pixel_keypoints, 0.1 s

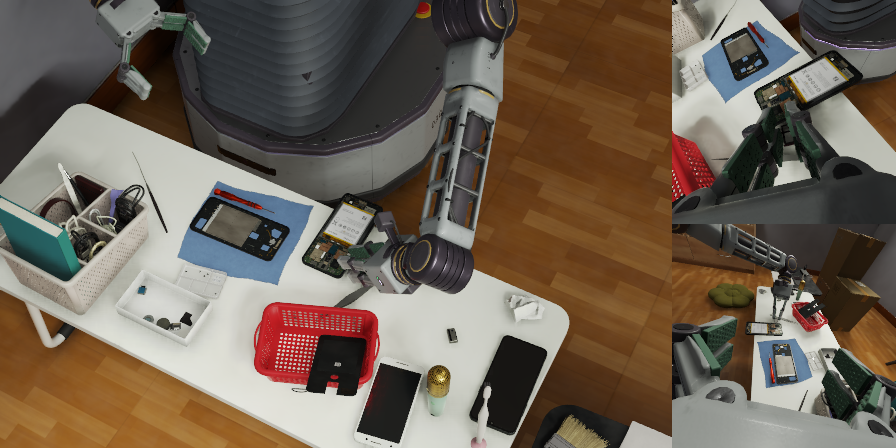R -250 -242 1767, 67 75 2, -69 63 -35, 112. L 35 65 1818, -50 3 86, 67 -62 41, 15. Camera 1558, -3 -58 -82

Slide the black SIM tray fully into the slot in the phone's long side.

R291185500372234500311307500 L561561502527552501514569502
